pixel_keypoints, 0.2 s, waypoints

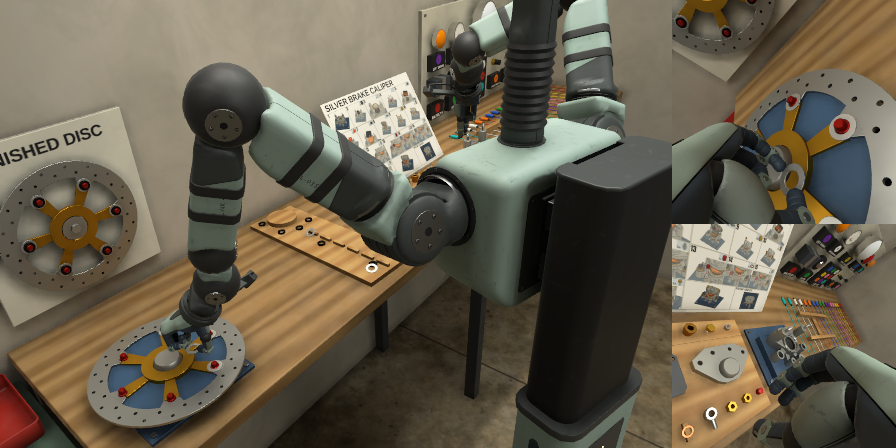R 315 -235 1273, 7 87 49, 31 -48 82, 23, tips 13 21 104, 20 58 105, 5 57 105, -9 34 55. L -249 222 885, 8 87 48, 93 11 -36, 11, tips 15 -23 91, 14 -57 91, 5 -37 56, -8 -35 50. Base. Camera 1511, -8 -87 -49

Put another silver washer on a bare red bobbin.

R626288500623365498625354503t499498500i500501500m500501500r500500499 L318648430344735437330731434t501497500i501503499m500500501r500500500 B500501500
